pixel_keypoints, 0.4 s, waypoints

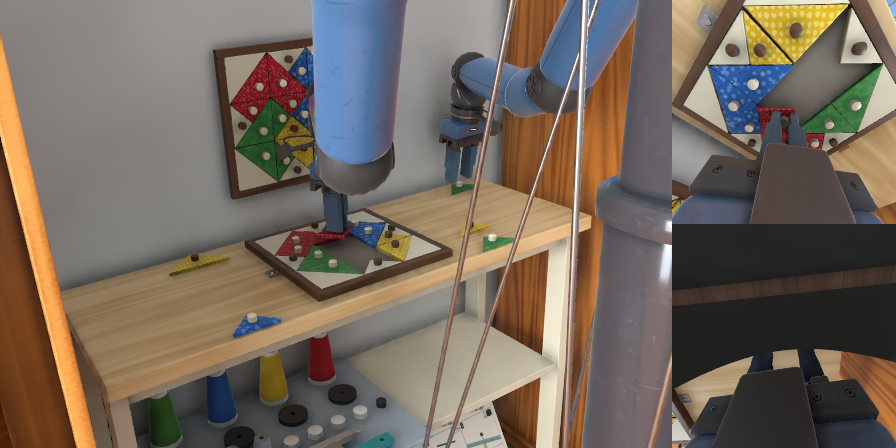R 265 -109 1457, -3 89 46, 80 -26 54, 36. L 2 -2 1201, 6 93 37, -41 36 -84, 12. Base. Camera 490, -6 -93 -37

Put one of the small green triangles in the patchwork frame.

R628344504613427504631419504 L496408502497507506503501498 B500500500
